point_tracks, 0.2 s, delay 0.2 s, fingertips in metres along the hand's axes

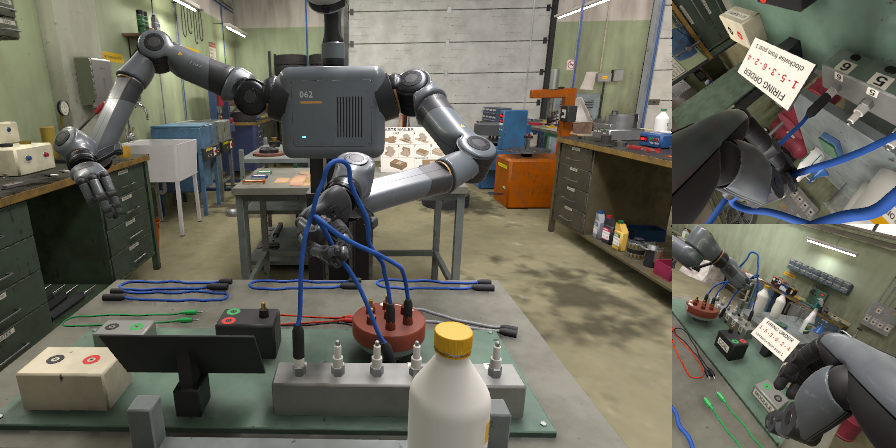R -503 -30 1009, 38 92 7, 41 -10 -91, 24, tips 17 27 124, 25 67 124, 6 67 124, -13 40 67. L 1 47 667, 30 44 -85, 91 -39 11, 0, tips 17 -40 124, 24 -50 125, 6 -45 121, -14 -43 56. Base. Camera 473, -1 -96 -28
0: (89.9, 160.4, 1.000)
1: (112.7, 211.1, 1.029)
2: (112.0, 208.6, 0.989)
3 thumb: (0.017, 0.027, 0.124)
4 index: (0.025, 0.067, 0.124)
5 middle: (0.006, 0.067, 0.124)
6 ring: (-0.013, 0.040, 0.067)
10: (314.8, 220.0, 0.769)
11: (341.6, 251.9, 0.668)
12: (329.4, 257.3, 0.666)
13 thumb: (0.017, -0.040, 0.124)
14 index: (0.024, -0.050, 0.125)
15 middle: (0.006, -0.045, 0.121)
16 ring: (-0.014, -0.043, 0.056)
base: (0.000, 0.000, 0.000)

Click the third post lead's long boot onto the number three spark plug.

0: (89.7, 160.5, 1.001)
1: (112.6, 211.2, 1.029)
2: (111.8, 208.7, 0.989)
6 ring: (-0.013, 0.040, 0.066)
10: (294.3, 208.2, 0.784)
11: (321.7, 247.8, 0.696)
12: (309.7, 252.4, 0.692)
13 thumb: (0.022, -0.077, 0.104)
14 index: (0.022, -0.030, 0.116)
15 middle: (0.006, -0.037, 0.116)
16 ring: (-0.013, -0.043, 0.056)
